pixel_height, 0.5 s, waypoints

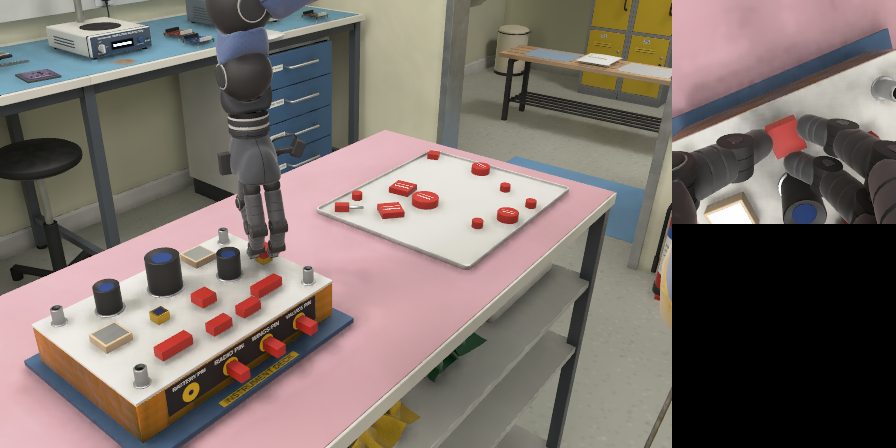R -119 507 912, 4 100 -5, 41 -6 -91, 13, tips 0 -20 175, 15 19 178, -15 11 176. Base. Camera 616, 0 46 89, 100 0 0

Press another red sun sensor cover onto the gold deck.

R259249095500500500487t500519492i500471486m500498499 B500500500
